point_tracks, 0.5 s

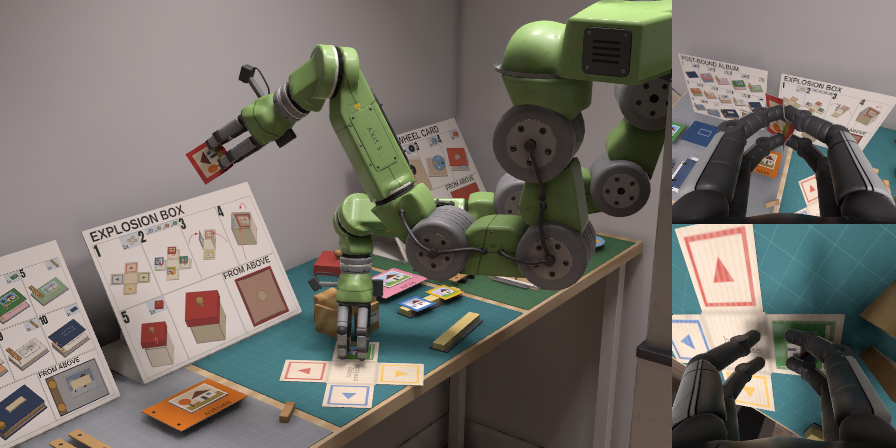R 35 238 1859, -2 99 12, 12 -12 99, 26, tips 18 -33 146, 18 9 146, -18 9 146, -18 -32 147. L -188 -118 1596, -73 44 52, 44 -29 85, 0, tips 18 6 146, 18 -6 145, -18 -5 145, -18 6 146. Base. Camera 833, -1 -95 -32
0: (354.3, 285.4, 1.845)
1: (351.9, 350.0, 1.836)
2: (354.3, 344.2, 1.882)
3: (0.018, -0.033, 0.146)
4: (0.018, 0.009, 0.146)
5: (-0.018, 0.009, 0.146)
6: (-0.018, -0.032, 0.147)
10: (271.6, 115.1, 1.533)
11: (224.1, 150.2, 1.604)
12: (217.6, 152.9, 1.587)
13: (0.018, 0.006, 0.146)
14: (0.018, -0.006, 0.145)
15: (-0.018, -0.005, 0.145)
16: (-0.018, 0.006, 0.146)
base: (0.000, 0.000, 0.000)

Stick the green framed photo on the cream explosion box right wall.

0: (353.4, 281.2, 1.826)
1: (352.1, 345.8, 1.832)
2: (354.7, 336.4, 1.880)
4: (0.018, 0.012, 0.146)
5: (-0.018, 0.018, 0.148)
10: (271.1, 115.4, 1.533)
11: (223.6, 150.5, 1.604)
12: (217.1, 153.2, 1.587)
13: (0.019, -0.010, 0.138)
14: (0.019, 0.010, 0.137)
15: (-0.017, 0.009, 0.138)
16: (-0.017, -0.010, 0.138)
